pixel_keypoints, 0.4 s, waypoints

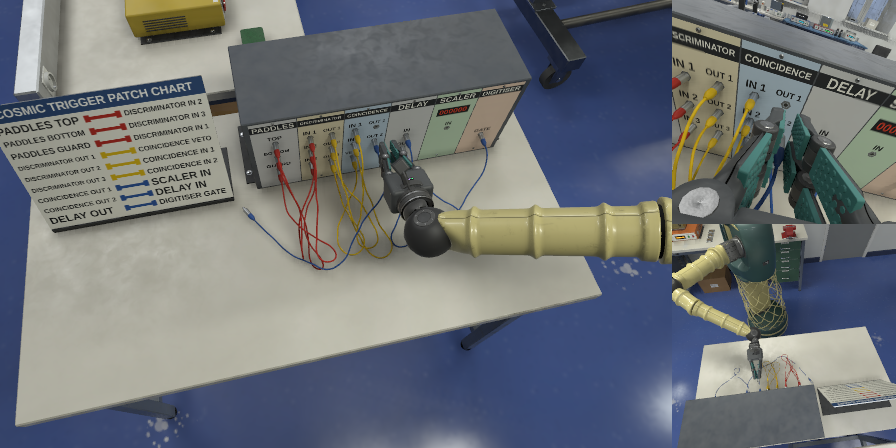R 110 -142 952, -22 -68 70, 97 -19 12, 11. Camera 989, 2 -44 -90

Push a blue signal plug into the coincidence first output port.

R569446503546393503555391502
